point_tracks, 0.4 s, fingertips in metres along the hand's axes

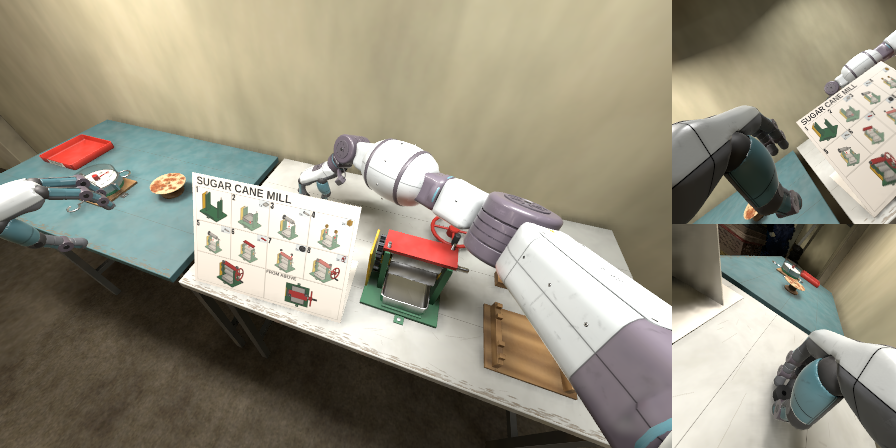R -75 -77 925, -3 67 74, -94 -27 21, 20, tips 21 34 153, 34 75 155, 9 75 154. L -501 -5 537, 29 24 93, -45 89 -9, 71, tips 21 -12 153, 34 -104 155, 9 -104 154. Base. Head 0 48. Camera 658, 0 -67 -74
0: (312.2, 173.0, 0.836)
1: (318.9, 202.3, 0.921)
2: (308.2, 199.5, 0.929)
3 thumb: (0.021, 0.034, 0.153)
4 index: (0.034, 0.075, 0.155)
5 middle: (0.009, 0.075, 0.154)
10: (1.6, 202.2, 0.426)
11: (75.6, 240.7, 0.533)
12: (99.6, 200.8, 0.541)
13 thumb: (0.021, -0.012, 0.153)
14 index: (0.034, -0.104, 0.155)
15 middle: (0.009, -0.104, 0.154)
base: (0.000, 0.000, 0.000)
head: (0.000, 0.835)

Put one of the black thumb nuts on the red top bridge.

0: (311.9, 164.1, 0.802)
1: (316.7, 194.8, 0.888)
2: (309.9, 193.0, 0.893)
3 thumb: (0.023, 0.057, 0.147)
4 index: (0.032, 0.063, 0.151)
5 middle: (0.008, 0.067, 0.150)
10: (1.5, 202.2, 0.426)
11: (75.5, 240.8, 0.533)
12: (99.6, 200.8, 0.541)
